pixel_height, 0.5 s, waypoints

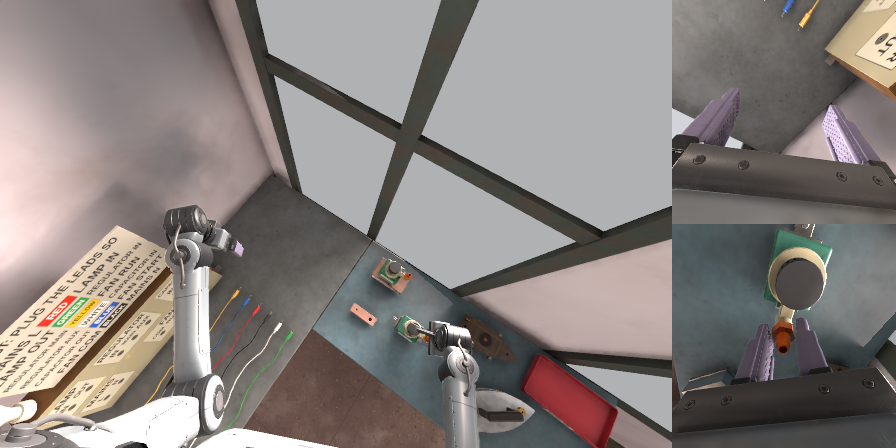R 304 986 -19, 0 100 0, 16 0 99, 28. L -331 783 227, 0 100 0, -99 0 16, 94. Base. Camera 1097, 0 93 36, 100 0 0

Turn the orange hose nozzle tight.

R429337127500502500504 L221248314 B500500500
